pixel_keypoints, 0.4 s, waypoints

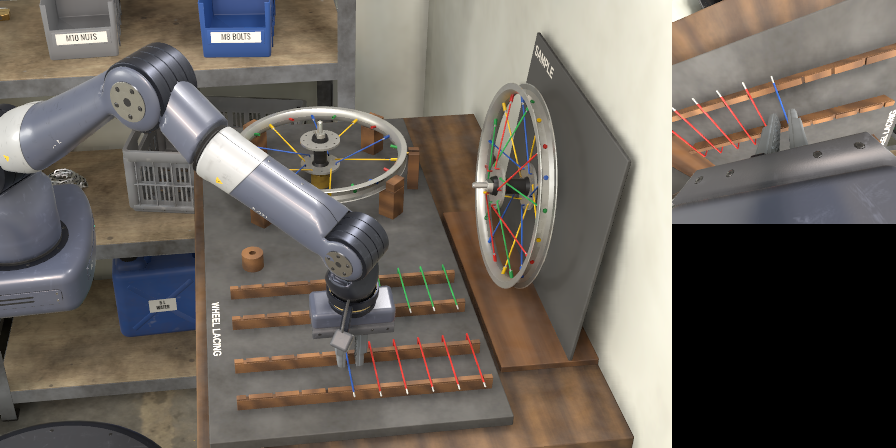R 20 187 1451, -1 71 70, -99 8 -10, 14. Base. Camera 1036, 0 -83 -56

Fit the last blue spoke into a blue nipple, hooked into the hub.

R515631508523712508502714508 B500500500
